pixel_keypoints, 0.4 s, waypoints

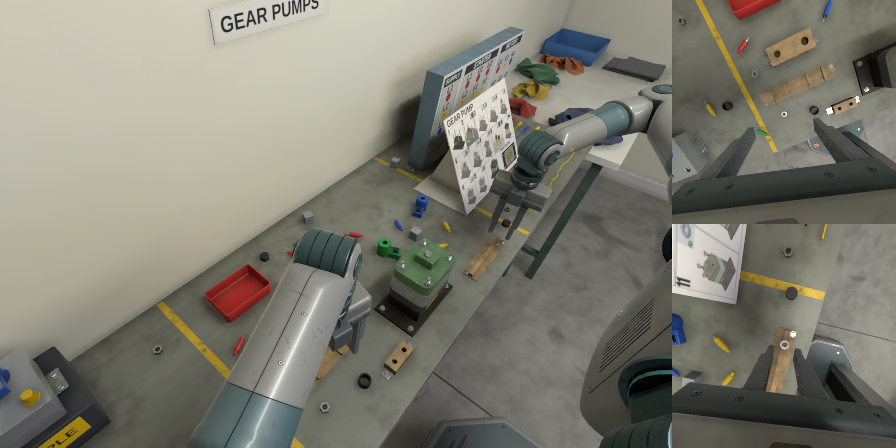R 451 18 1043, -4 72 69, 81 43 -40, 36. L -21 231 634, -4 72 69, 83 -36 42, 108. Base. Camera 777, 4 -72 -69

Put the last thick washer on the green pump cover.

R677462508654506506671517510 L487648500 B500499500
